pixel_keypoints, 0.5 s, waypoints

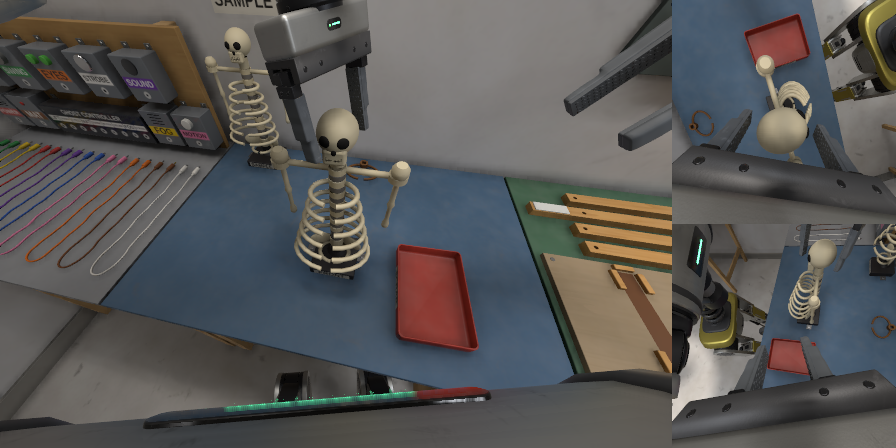R 230 -93 187, -64 54 55, -16 -79 60, 46. L 3 -115 290, 20 72 67, -65 61 -45, 86. Base. Head -4 53. Camera 472, 0 -60 -80

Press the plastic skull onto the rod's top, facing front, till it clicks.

R928105506 L468131417466364436522313447 B500500500 E500500
